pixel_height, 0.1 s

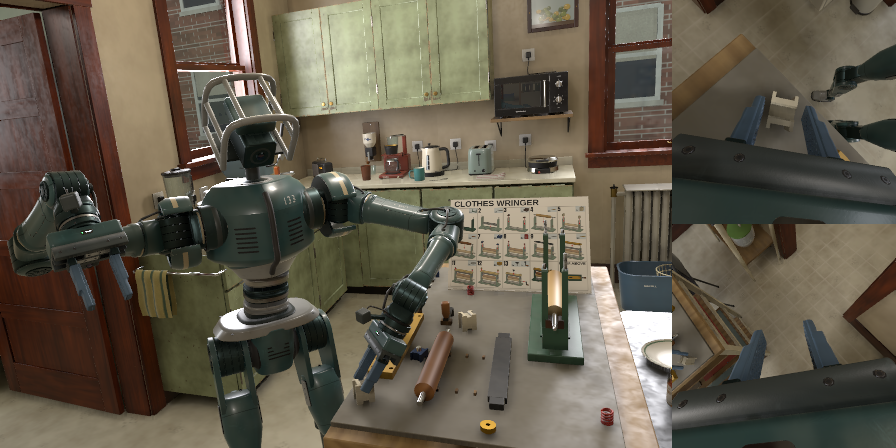R -383 268 790, 41 76 -50, -78 0 -63, 45. L 0 597 1045, -55 82 -14, -23 1 97, 45. Base. Camera 655, -2 23 97, 100 10 0

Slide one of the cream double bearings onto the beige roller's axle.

L363381054500500500500
